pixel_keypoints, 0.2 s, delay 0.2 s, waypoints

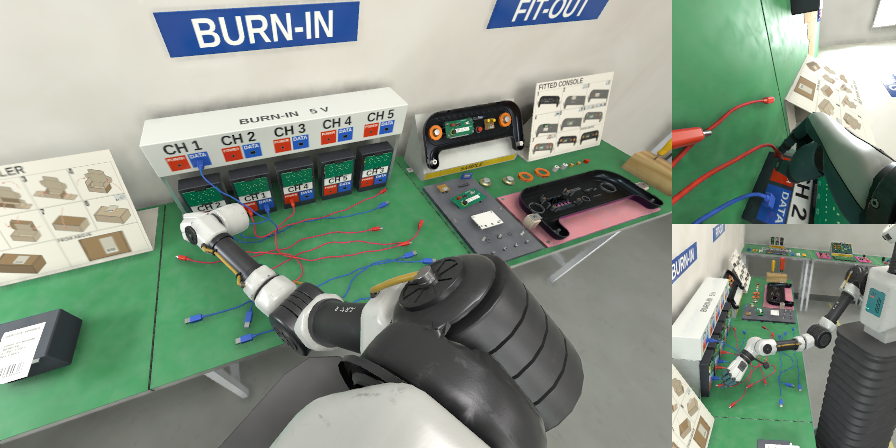R -399 18 812, -25 -7 97, -94 24 -23, 1, tips 15 35 125, 16 56 126, 6 45 63, -10 43 56, -22 42 51. Base. Head -49 49. Camera 688, 2 -65 -76

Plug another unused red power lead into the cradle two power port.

R358511508371505505367507508t501509498i502491497m500500500r500500499l501499501 B500500500
